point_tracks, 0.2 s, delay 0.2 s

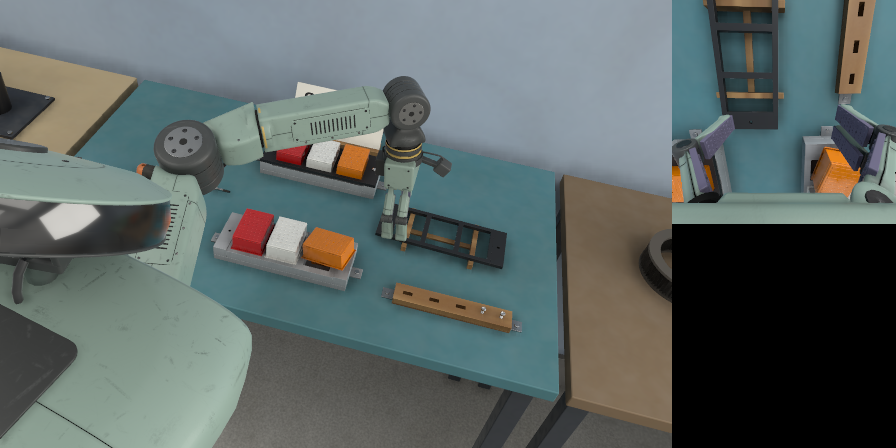R 124 -17 1175, 3 75 67, -26 65 -71, 116. Base. Camera 894, 10 -71 -70
0: (401.8, 163.6, 1.095)
1: (405.8, 192.4, 1.224)
2: (392.5, 237.9, 1.127)
base: (0.000, 0.000, 0.000)

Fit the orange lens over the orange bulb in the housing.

0: (456.2, 167.4, 1.134)
1: (447.5, 192.6, 1.266)
2: (437.3, 237.1, 1.170)
